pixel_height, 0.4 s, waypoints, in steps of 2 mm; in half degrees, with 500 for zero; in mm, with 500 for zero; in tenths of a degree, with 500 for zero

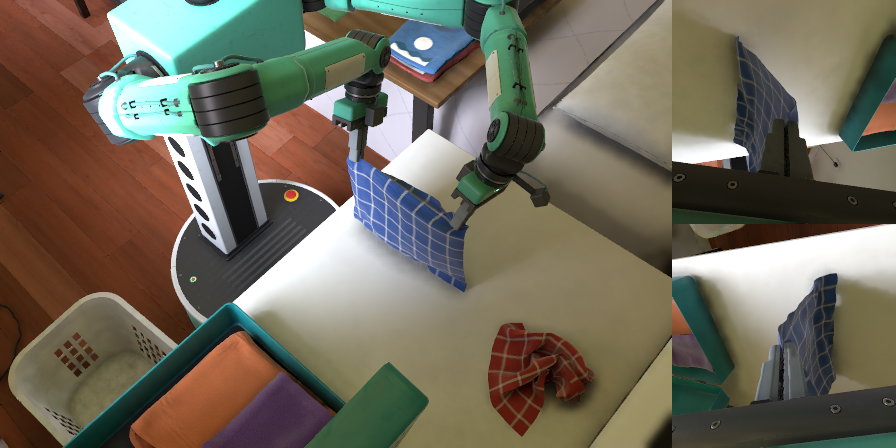R -30 1052 902, -13 91 -39, 64 37 67, 2. L 154 1052 731, -38 91 -13, -65 -37 -67, 2. Base. Camera 2059, -6 82 57, 100 7 0

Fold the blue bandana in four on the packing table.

R341175490500500500498 L442244490499500500498 B500500500
